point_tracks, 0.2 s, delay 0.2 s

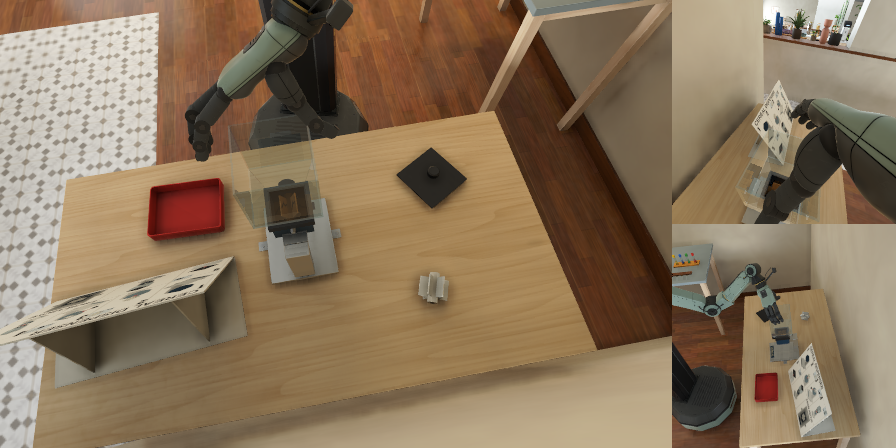R -98 -110 541, 11 77 63, -98 17 -4, 115, tips 19 -37 132, 27 149 132, 5 149 133, -16 147 131. Base. Camera 1679, -3 -39 -92
0: (246.4, 61.2, 0.465)
1: (313.5, 139.6, 0.543)
2: (221.4, 154.7, 0.538)
3: (0.019, -0.037, 0.132)
4: (0.027, 0.149, 0.132)
5: (0.005, 0.149, 0.133)
6: (-0.016, 0.147, 0.131)
base: (0.000, 0.000, 0.000)

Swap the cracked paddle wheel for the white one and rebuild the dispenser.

0: (252.5, 80.1, 0.494)
1: (315.3, 151.9, 0.573)
2: (228.0, 166.3, 0.568)
3: (0.019, -0.034, 0.135)
4: (0.027, 0.142, 0.138)
5: (0.005, 0.143, 0.139)
6: (-0.016, 0.142, 0.136)
